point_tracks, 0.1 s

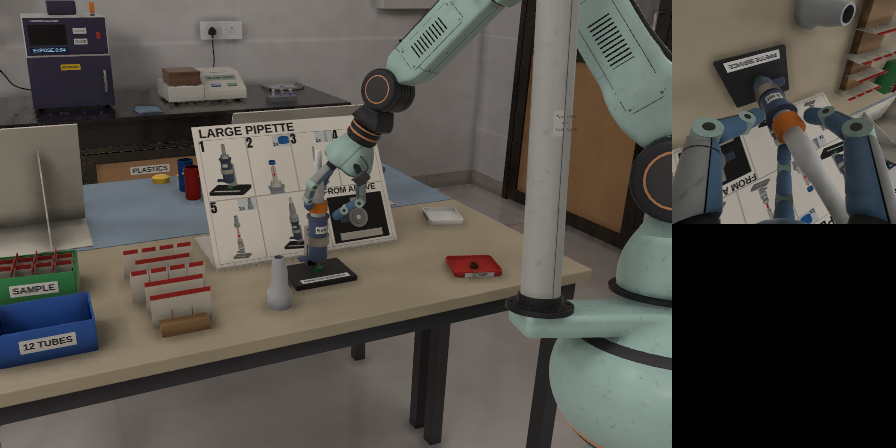R -25 -39 1266, -47 77 43, -84 -54 5, 51, tips 0 -34 146, 29 17 146, -29 17 146. Base. Camera 555, 1 -94 -35
0: (351.8, 151.2, 1.215)
1: (337.6, 212.5, 1.264)
2: (306.4, 192.6, 1.268)
3: (0.000, -0.034, 0.146)
4: (0.029, 0.017, 0.146)
5: (-0.029, 0.017, 0.146)
base: (0.000, 0.000, 0.000)

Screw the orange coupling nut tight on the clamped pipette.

0: (352.5, 149.6, 1.229)
1: (337.9, 211.2, 1.273)
2: (305.3, 193.8, 1.262)
3: (0.000, -0.034, 0.147)
4: (0.029, 0.016, 0.146)
